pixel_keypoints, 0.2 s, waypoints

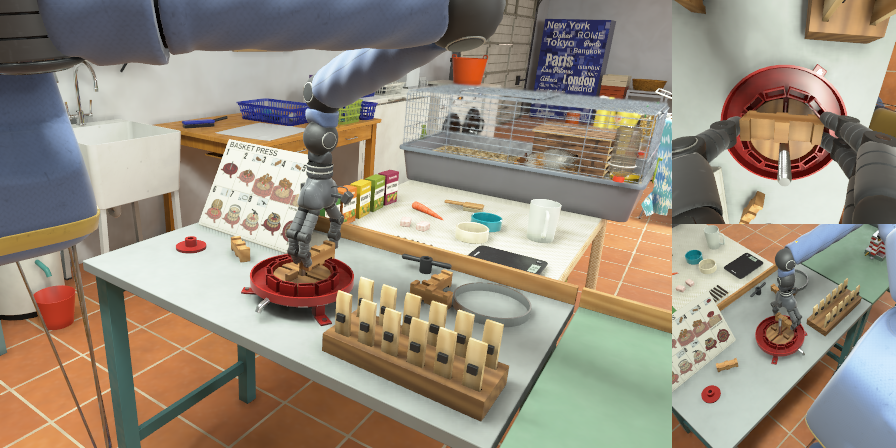R -44 60 1234, -4 94 34, -58 26 -77, 99, tips 0 -64 176, 15 57 178, -15 57 178. Base. Camera 1415, 4 -94 -34

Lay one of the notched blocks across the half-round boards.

R477469505488532500462551509t500503500i500499500m500497500 B500500500
